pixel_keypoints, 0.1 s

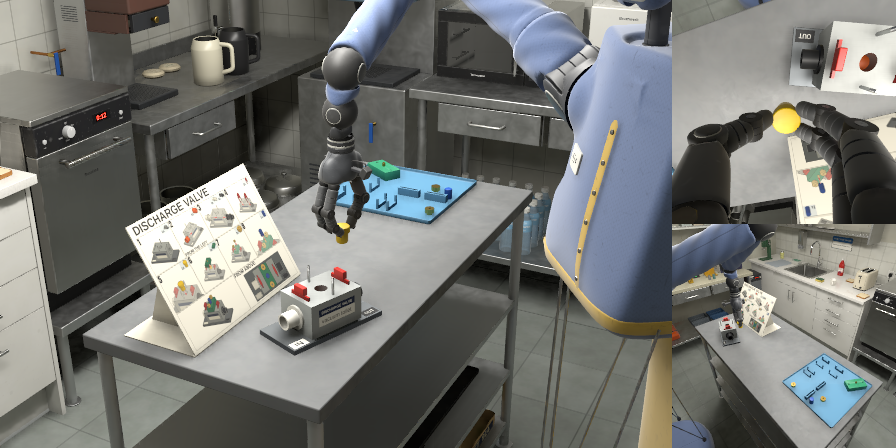R 16 -1 2097, 3 91 42, -75 29 -60, 26, tips 0 -24 176, 15 23 178, -15 25 178. Base. Camera 1025, -2 -91 -40

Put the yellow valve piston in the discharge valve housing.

R498436477504508475493514479t500510496i500493498m500490497 B500500500
